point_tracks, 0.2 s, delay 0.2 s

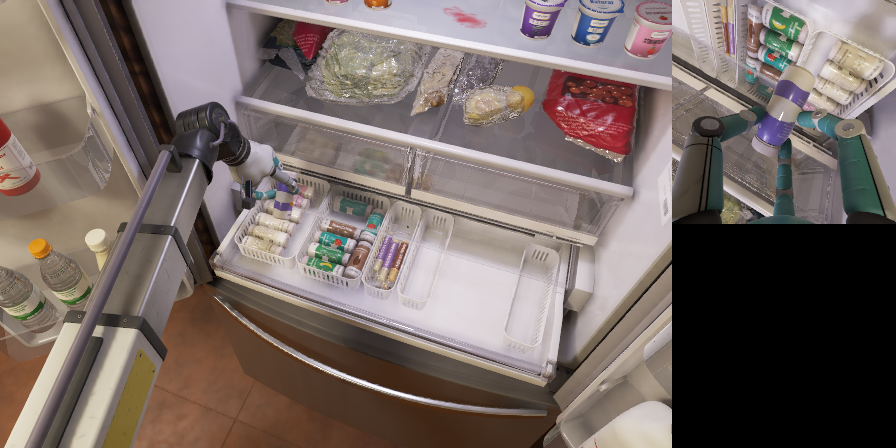R -115 -80 1053, 43 34 83, -81 -26 53, 39, tips 0 -33 147, 21 14 145, -20 13 145. Camera 1001, -3 -61 -79
0: (246.5, 159.0, 0.952)
1: (290.5, 187.8, 1.037)
2: (269.4, 181.6, 1.068)
3: (0.000, -0.033, 0.147)
4: (0.021, 0.014, 0.145)
5: (-0.020, 0.013, 0.145)

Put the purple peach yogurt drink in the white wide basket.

0: (249.9, 173.3, 0.984)
1: (289.7, 199.3, 1.072)
2: (274.4, 194.6, 1.095)
3: (0.000, -0.021, 0.143)
4: (0.019, 0.004, 0.143)
5: (-0.021, 0.005, 0.144)
